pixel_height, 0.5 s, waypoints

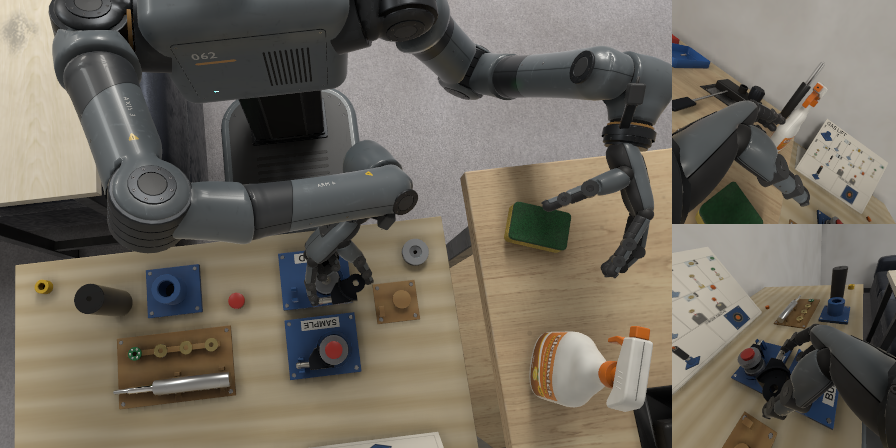R 3 929 83, 25 70 -67, -96 7 -29, 55, tips 16 -2 124, 28 95 125, 6 44 63, -13 42 57. L 336 727 134, -72 33 -61, -65 0 76, 96, tips 17 13 122, 29 -106 124, 6 -107 125, -18 -107 121. Camera 1013, 0 98 20, 100 0 0

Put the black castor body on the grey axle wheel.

R309278074500501500485t502515501i499486501m500501500r500501499 L582234286500500500500
